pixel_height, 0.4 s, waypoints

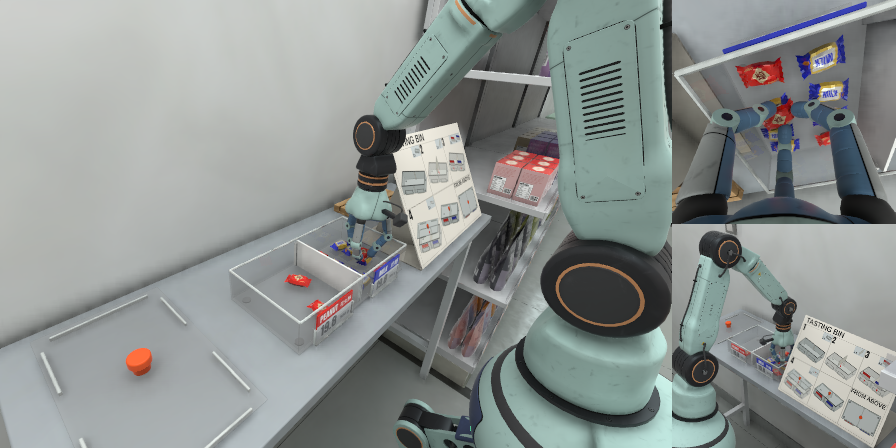R 88 372 586, -1 100 -3, -100 -1 -8, 23, tips 0 -19 147, 16 9 146, -18 12 147. Base. Camera 413, 4 47 88, 100 -8 0

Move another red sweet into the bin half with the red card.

R362247050500500500484t500505498i498499499m505494497 B500500500
